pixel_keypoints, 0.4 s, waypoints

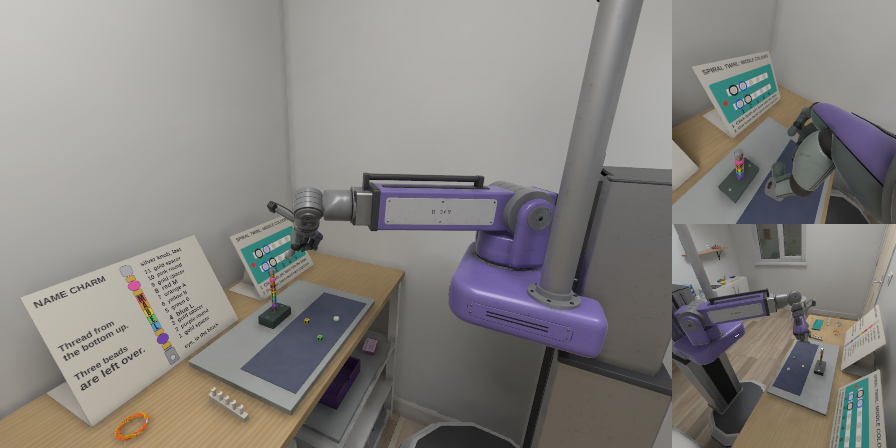R -121 86 907, -37 85 38, 27 -30 92, 24, tips 16 18 106, 16 78 105, 6 36 87, -9 32 79, -18 32 70. Camera 1398, 0 -95 -30

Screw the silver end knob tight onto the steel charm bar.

R475489500456546498462537499t500500500i500499500m500500500r500500499l500500501
